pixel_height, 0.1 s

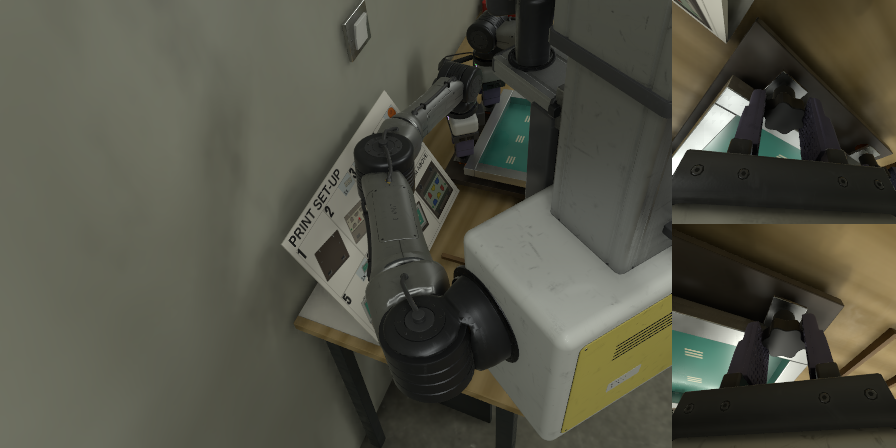R 181 959 1157, 0 100 0, -9 0 100, 35. L 97 958 998, 0 100 0, -8 0 100, 35. Base. Camera 1041, -15 75 64, 98 20 0

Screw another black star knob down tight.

R488092083500560500490 L461143083500559500489 B500500500
